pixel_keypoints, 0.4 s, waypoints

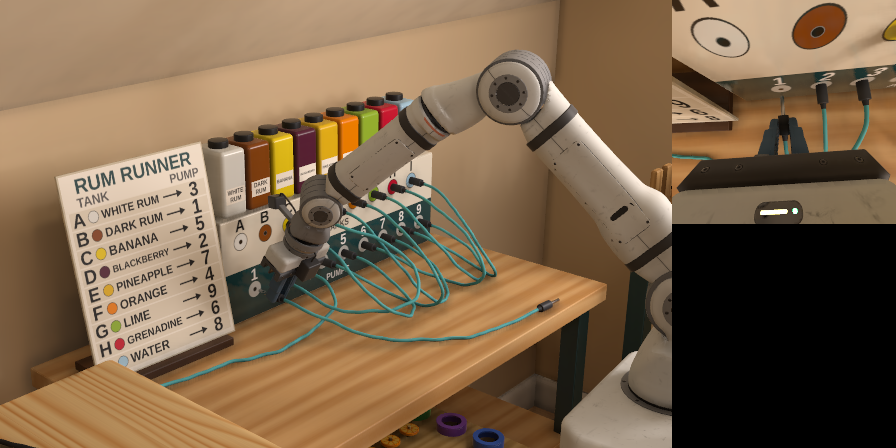R -103 121 1816, -36 71 61, 68 -25 69, 14. Base. Camera 799, -1 -94 -34

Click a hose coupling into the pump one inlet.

R455526507429599510437594504
